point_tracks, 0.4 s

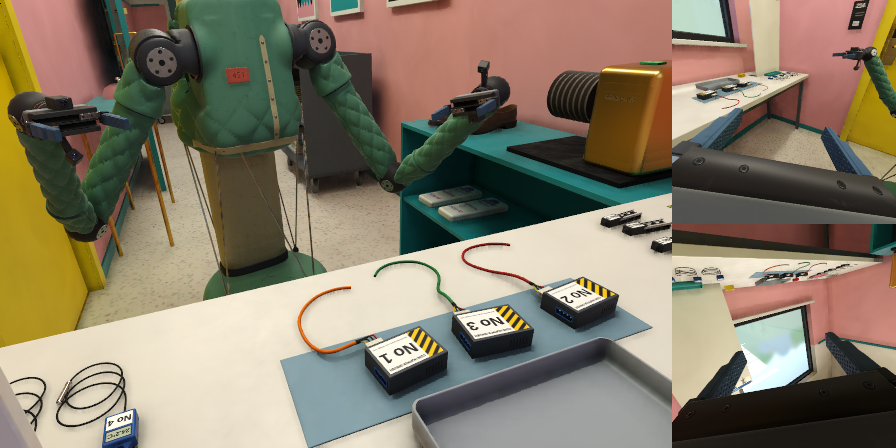R -436 -170 734, 83 26 -49, 55 -34 76, 110. L 297 -269 1008, -65 44 -62, -71 -7 70, 110. Camera 343, -5 -90 -42
0: (56.1, 118.7, 0.793)
1: (50.8, 134.0, 0.684)
2: (124.5, 122.2, 0.784)
10: (478.1, 100.2, 1.081)
11: (433.2, 115.9, 1.053)
12: (482.0, 109.7, 0.962)

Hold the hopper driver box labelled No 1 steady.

0: (62.5, 138.3, 0.808)
1: (58.2, 156.3, 0.700)
2: (129.6, 141.9, 0.799)
10: (476.8, 114.8, 1.097)
11: (432.5, 130.7, 1.069)
12: (480.5, 125.8, 0.978)
